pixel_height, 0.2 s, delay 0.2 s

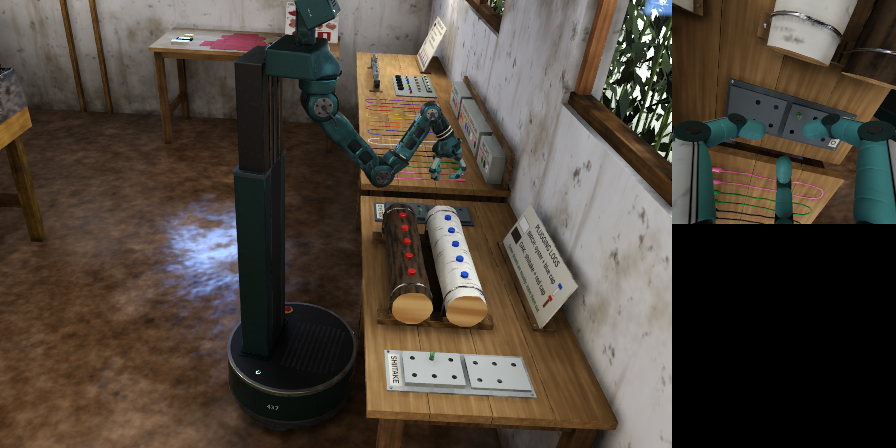R 418 870 1796, 0 100 0, -97 0 25, 46, tips 0 -31 136, 27 16 136, -27 16 136. Base. Camera 1063, 2 51 86, 100 -5 0

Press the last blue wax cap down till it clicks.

done
